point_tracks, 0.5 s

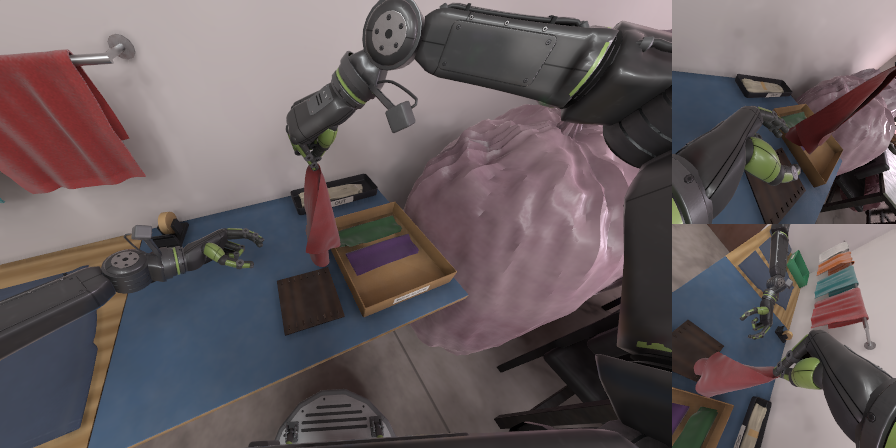R -43 -117 425, -8 39 92, -97 18 -17, 0, tips 11 49 123, 22 45 124, 6 45 62, -10 43 56, -22 42 51. L -197 67 530, 94 29 19, -5 66 -75, 54, tips 15 -13 124, 24 -83 126, 6 -82 125, -10 -40 66, -22 -39 60. Base. Head -3 46. Camera 1424, 0 -69 -72
0: (311.3, 106.9, 0.315)
1: (317.3, 160.7, 0.427)
2: (306.9, 162.2, 0.423)
3: (0.011, 0.049, 0.123)
4: (0.022, 0.045, 0.124)
5: (0.006, 0.045, 0.062)
6: (-0.010, 0.043, 0.056)
7: (-0.022, 0.042, 0.051)
10: (198.4, 237.1, 0.507)
11: (246.3, 263.8, 0.502)
12: (256.7, 240.2, 0.558)
13: (0.015, -0.013, 0.124)
14: (0.024, -0.083, 0.126)
15: (0.006, -0.082, 0.125)
16: (-0.010, -0.040, 0.066)
17: (-0.022, -0.039, 0.060)
base: (0.000, 0.000, 0.000)
head: (-0.050, 0.804)

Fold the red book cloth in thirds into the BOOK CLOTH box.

0: (311.2, 106.8, 0.315)
1: (317.3, 160.6, 0.427)
2: (306.9, 162.1, 0.423)
3: (0.017, 0.060, 0.120)
4: (0.020, 0.035, 0.120)
5: (0.007, 0.045, 0.063)
6: (-0.011, 0.044, 0.055)
7: (-0.021, 0.041, 0.051)
10: (210.4, 234.9, 0.516)
11: (259.4, 255.1, 0.518)
12: (265.0, 242.4, 0.551)
13: (0.015, -0.029, 0.124)
14: (0.024, -0.066, 0.125)
15: (0.006, -0.065, 0.125)
17: (-0.021, -0.039, 0.059)
head: (-0.052, 0.804)
